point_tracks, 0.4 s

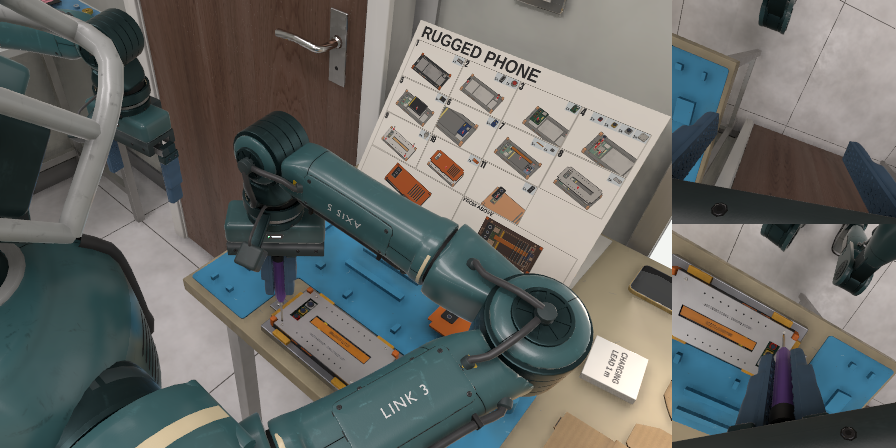R -71 75 715, -3 73 68, -100 -1 -3, 14. L -278 -67 815, -4 73 68, -84 -39 37, 110. Base. Camera 1495, 3 -73 -68
0: (274.8, 211.8, 0.634)
1: (292.1, 282.5, 0.715)
2: (265.6, 282.1, 0.715)
10: (125.1, 104.4, 0.733)
11: (112.1, 160.9, 0.839)
12: (176.1, 193.3, 0.791)
base: (0.000, 0.000, 0.000)

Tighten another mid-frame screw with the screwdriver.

0: (274.3, 216.9, 0.638)
1: (286.3, 286.1, 0.720)
2: (270.6, 286.6, 0.719)
